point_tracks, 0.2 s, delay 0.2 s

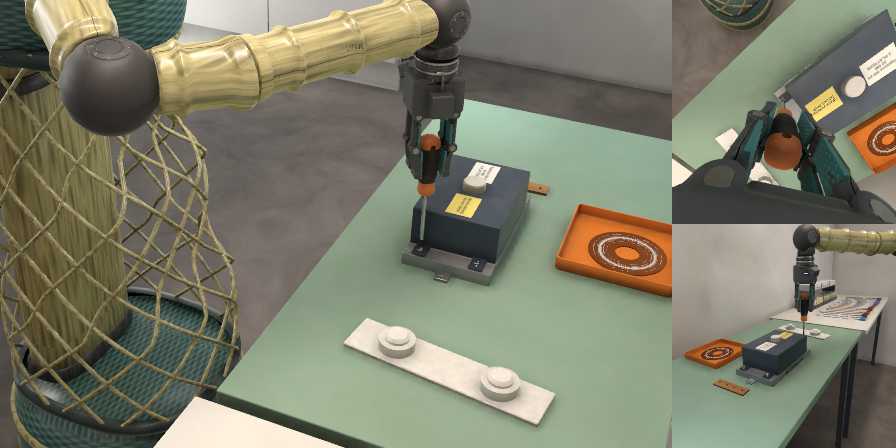R 142 -98 1422, -2 84 54, 98 -9 18, 31. Camera 1701, 3 -84 -54
0: (433.1, 87.5, 1.357)
1: (411.2, 160.4, 1.418)
2: (442.8, 157.7, 1.427)

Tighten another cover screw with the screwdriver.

0: (439.3, 81.3, 1.352)
1: (426.1, 159.1, 1.401)
2: (442.4, 150.3, 1.427)
